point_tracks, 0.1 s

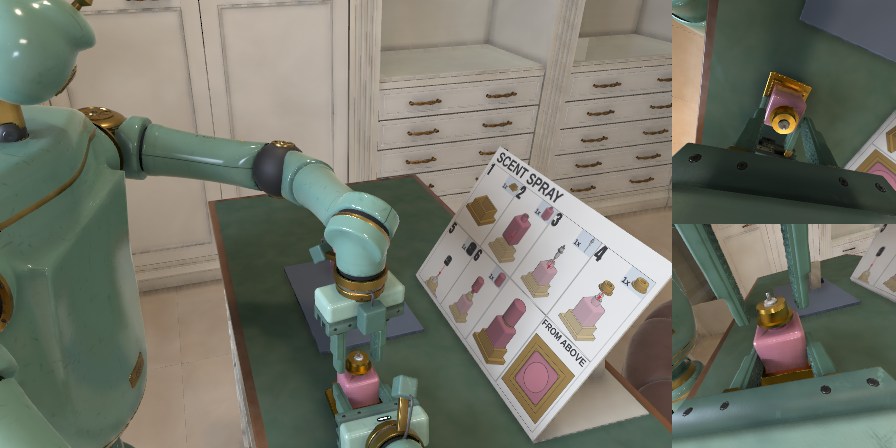R 33 239 801, -27 -27 92, 96 -14 24, 50. L 31 187 778, 0 87 49, 91 -20 36, 47. Base. Camera 639, -1 -87 -49
0: (387.8, 440.6, 0.690)
1: (334.6, 393.2, 0.792)
2: (380.4, 383.0, 0.809)
10: (359.1, 286.1, 0.719)
11: (378.1, 349.1, 0.790)
12: (335.4, 362.9, 0.765)
base: (0.000, 0.000, 0.000)

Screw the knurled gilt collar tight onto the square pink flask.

0: (387.9, 440.5, 0.690)
1: (338.1, 392.3, 0.793)
2: (377.2, 383.5, 0.808)
10: (358.9, 285.7, 0.719)
11: (365.4, 352.8, 0.782)
12: (348.2, 358.3, 0.773)
